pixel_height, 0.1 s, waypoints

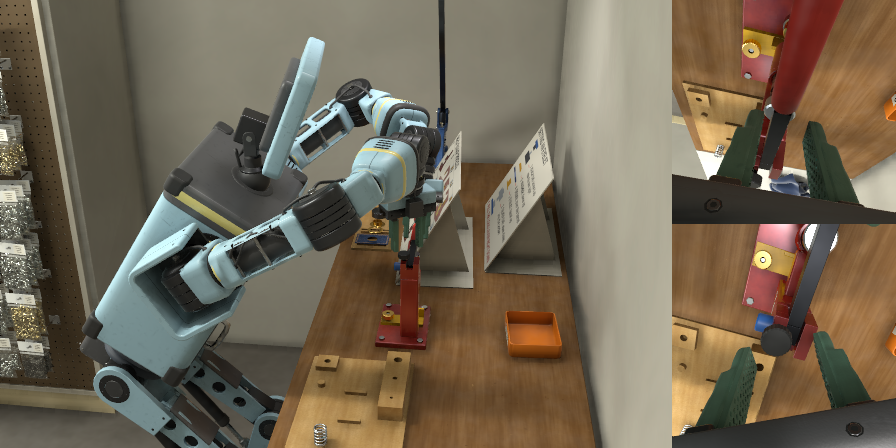R 129 804 1622, 0 100 0, 94 0 35, 46. L 158 835 1732, -9 87 -49, 99 0 -17, 32. Base. Camera 1041, -1 42 91, 100 3 0

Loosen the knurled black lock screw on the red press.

R403248223500500500491 L413239197500500501494 B500500500
